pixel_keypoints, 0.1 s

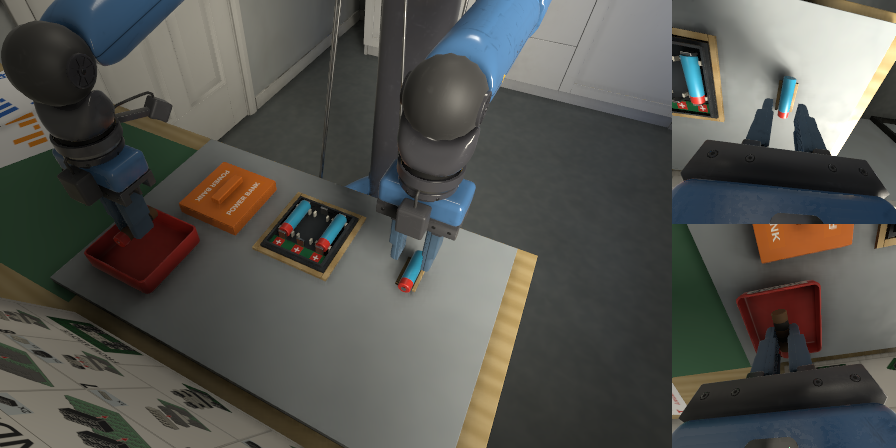R -269 -2 572, 0 67 75, 89 34 -31, 16. L 100 36 552, 1 67 74, 88 35 -32, 30. Base. Camera 501, 0 -66 -75

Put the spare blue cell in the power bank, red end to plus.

R263395505294496500305503509 L590442509595554508558532507 B500500500
